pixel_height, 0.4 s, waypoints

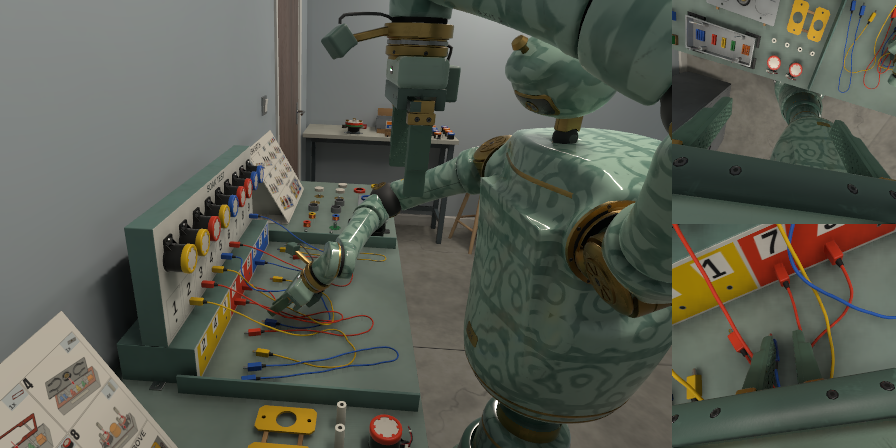R -122 582 895, -68 71 18, 25 0 97, 21. L 84 129 491, 0 100 0, 0 0 100, 110. Base. Camera 620, 1 38 93, 100 -4 0

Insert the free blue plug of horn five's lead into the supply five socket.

R272315027500500500500 L404168491 B500500500
